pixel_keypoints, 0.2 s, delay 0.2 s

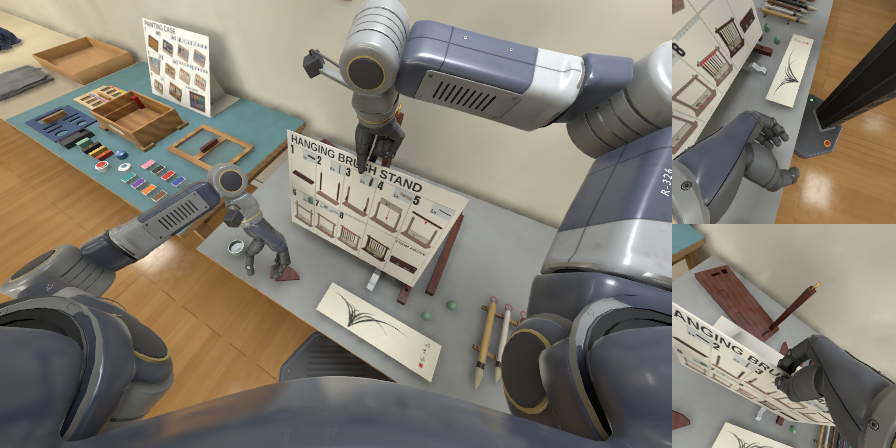R 58 -122 476, -15 69 70, 53 -55 65, 0, tips 15 42 123, 23 55 125, 7 55 125, -10 42 56, -22 42 51. L -179 119 559, -31 89 34, -91 -17 -38, 43, tips 15 -18 124, 21 -76 125, 4 -76 125, -13 -77 122, -28 -79 109. Base. Head 0 57. Camera 674, 0 -54 -84

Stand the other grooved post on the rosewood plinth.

R602338464572431465576423475t501514494i499493497m499493497r500499501l500500500 L438506500412568498441571503t500500500r500500500l500500500 B500500500 E500499
